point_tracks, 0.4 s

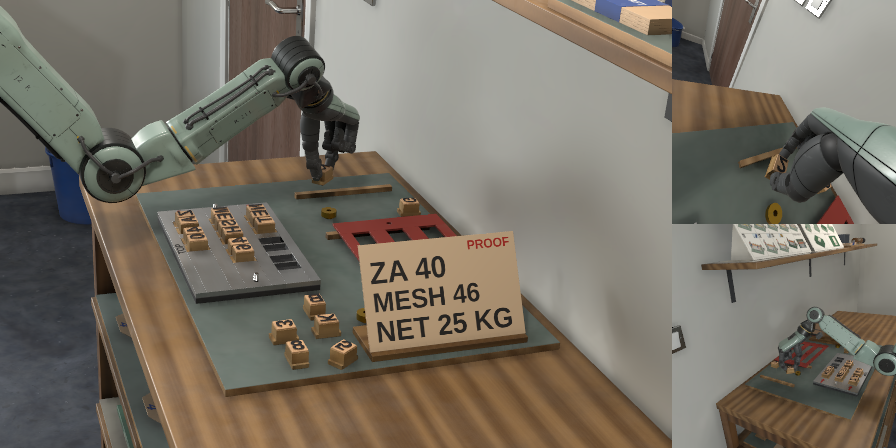R -22 -104 2018, -3 90 44, 51 -37 78, 13, tips 20 33 148, 21 77 149, 8 53 77, -14 51 68. Base. Camera 819, 5 -91 -41
0: (324.6, 102.6, 1.965)
1: (318.3, 168.5, 2.006)
2: (327.7, 162.6, 2.031)
3: (0.020, 0.033, 0.148)
4: (0.021, 0.077, 0.149)
5: (0.008, 0.053, 0.077)
6: (-0.014, 0.051, 0.068)
base: (0.000, 0.000, 0.000)

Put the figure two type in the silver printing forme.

0: (298.8, 119.3, 1.866)
1: (292.8, 186.7, 1.911)
2: (302.4, 184.2, 1.922)
3: (0.022, 0.053, 0.143)
4: (0.024, 0.059, 0.144)
5: (0.008, 0.054, 0.076)
